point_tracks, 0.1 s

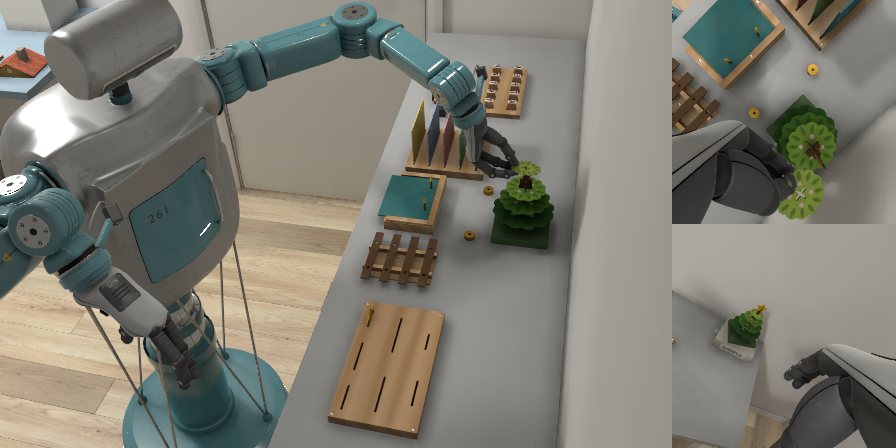R -232 170 965, 8 75 66, 80 34 -49, 96, tips 15 -12 123, 21 106 124, 4 106 125. L 363 -125 1498, 90 43 6, 34 -62 -71, 0, tips 19 -54 118, 22 -65 128, 5 -62 126. Base. Camera 1133, -8 -75 -66
0: (131.6, 290.4, 0.886)
1: (126.4, 335.4, 0.993)
2: (187.6, 373.6, 0.936)
3: (0.015, -0.012, 0.123)
4: (0.021, 0.106, 0.124)
5: (0.004, 0.106, 0.125)
10: (462.1, 135.2, 1.490)
11: (517.8, 157.6, 1.491)
12: (512.8, 164.3, 1.505)
13: (0.019, -0.054, 0.118)
14: (0.022, -0.065, 0.128)
15: (0.005, -0.062, 0.126)
base: (0.000, 0.000, 0.000)

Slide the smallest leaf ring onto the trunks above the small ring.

0: (131.6, 290.3, 0.886)
1: (126.3, 335.4, 0.993)
2: (187.6, 373.6, 0.937)
10: (462.9, 132.1, 1.510)
11: (518.8, 153.0, 1.506)
12: (514.2, 159.2, 1.522)
13: (0.019, -0.062, 0.114)
14: (0.021, -0.058, 0.126)
15: (0.005, -0.058, 0.124)
